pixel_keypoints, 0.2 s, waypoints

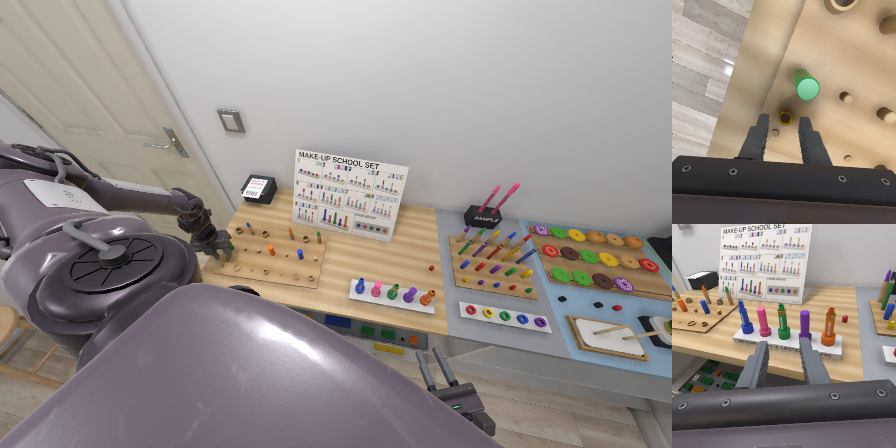R 225 318 545, -17 -63 76, 99 -13 10, 33. L -416 115 825, 1 61 79, 99 -13 9, 32. Base. Head 34 53. Camera 769, 0 -60 -80

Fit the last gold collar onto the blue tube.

R619787500 L372518500 B500500500
